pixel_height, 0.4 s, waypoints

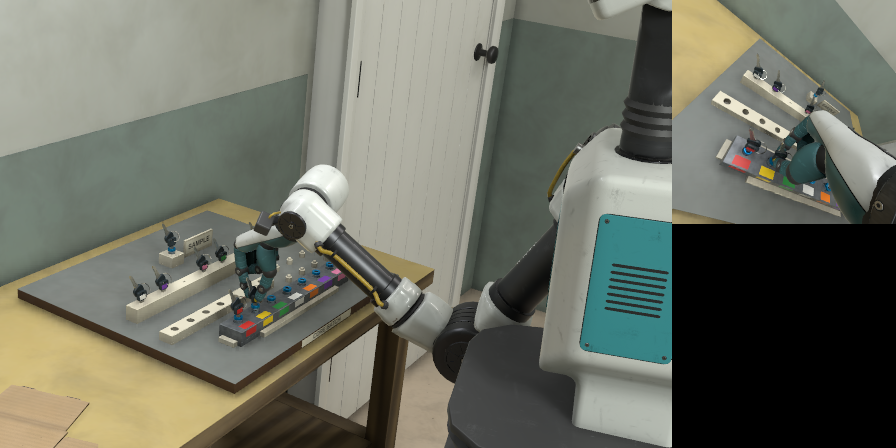R -70 692 1392, 1 100 0, -79 1 62, 0, tips 14 36 124, 17 56 126, 7 45 62, -10 43 56, -22 42 51. Base. Camera 773, 3 38 93, 100 -9 0

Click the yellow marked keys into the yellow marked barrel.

R254289085500500500500t501509497i500491497m500500500r500500500l501500500
